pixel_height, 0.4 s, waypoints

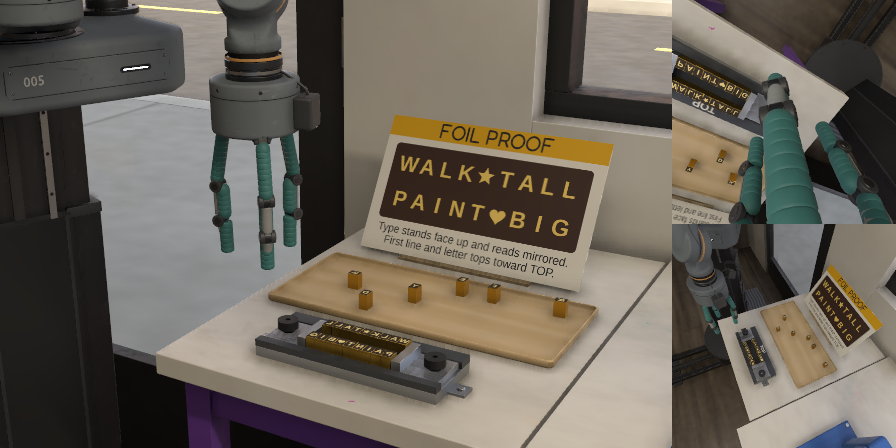R -90 423 1117, 1 100 0, -73 1 -68, 70. Camera 587, 0 34 94, 100 1 0

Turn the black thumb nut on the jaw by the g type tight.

R236255172500500501500
